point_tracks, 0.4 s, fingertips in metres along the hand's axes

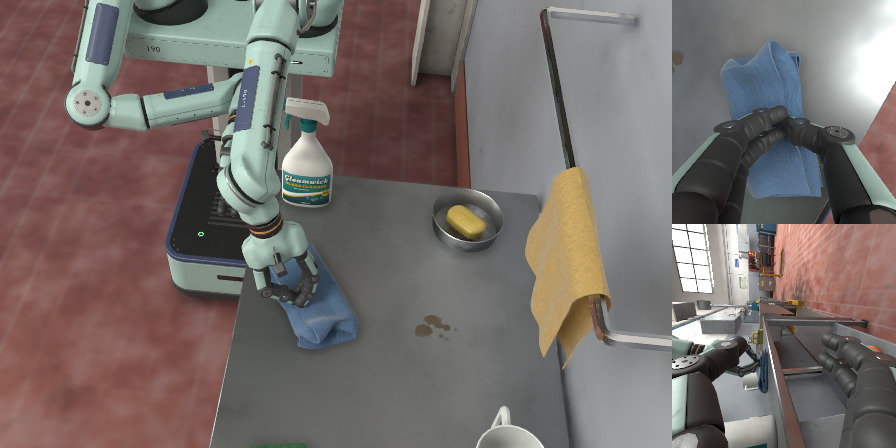R -238 -65 1550, -10 88 -47, -3 47 88, 96, tips 0 -60 177, 15 59 178, -15 59 178. L -77 133 1337, 23 72 66, -93 36 -7, 0, tips 0 4 175, 15 -4 177, -15 -9 178. Camera 2033, 5 -64 -77
0: (235.1, 147.6, 1.607)
1: (222.9, 179.1, 1.499)
2: (228.4, 206.2, 1.602)
3 thumb: (0.000, -0.060, 0.177)
4 index: (0.015, 0.059, 0.178)
5 middle: (-0.015, 0.059, 0.178)
10: (275.7, 249.2, 1.258)
11: (288.9, 295.6, 1.336)
12: (298.9, 291.7, 1.337)
13 thumb: (0.000, 0.004, 0.175)
14 index: (0.015, -0.004, 0.177)
15 middle: (-0.015, -0.009, 0.178)

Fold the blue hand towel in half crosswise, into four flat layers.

0: (235.0, 147.6, 1.607)
1: (222.9, 179.0, 1.499)
2: (228.4, 206.3, 1.602)
3 thumb: (0.000, -0.061, 0.177)
4 index: (0.015, 0.058, 0.178)
10: (275.5, 242.9, 1.244)
11: (288.8, 290.2, 1.322)
12: (298.8, 286.2, 1.323)
13 thumb: (0.000, -0.020, 0.161)
14 index: (0.015, 0.016, 0.167)
15 middle: (-0.015, 0.011, 0.168)
